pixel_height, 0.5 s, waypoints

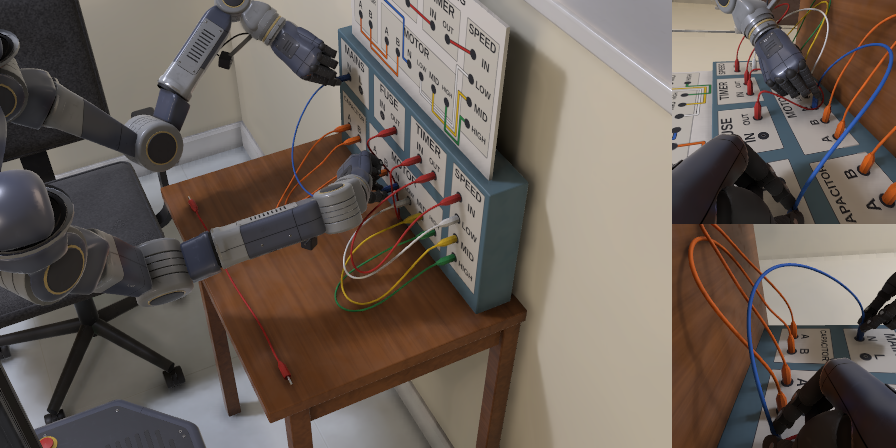R 45 1045 1198, 64 64 43, -42 -17 89, 0, tips 18 36 124, 17 52 126, 6 45 63, -10 43 56, -22 42 51. L -36 922 1382, 69 65 31, -41 0 91, 0, tips 17 -37 124, 16 -54 126, 7 -45 63, -10 -42 56, -22 -42 51. Base. Camera 1120, -2 69 73, 100 3 0

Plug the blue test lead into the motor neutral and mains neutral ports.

R386186077501502499501t499521492i503480491m500500500r500500500l500500500 L337076198501499499500t500480492i504521491m500500500r500501500l500500500 B500500500
